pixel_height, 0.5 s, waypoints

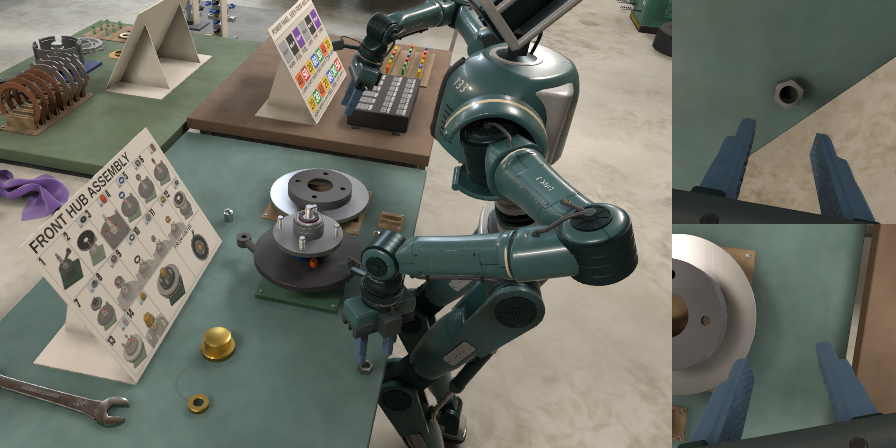R 69 650 1462, -33 94 -5, -13 1 99, 48. L 112 778 739, 1 100 -1, 89 0 45, 42. Base. Camera 845, 3 57 82, 100 -6 0

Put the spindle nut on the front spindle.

R347104195500500500500 L365363017500497500500 B500500500
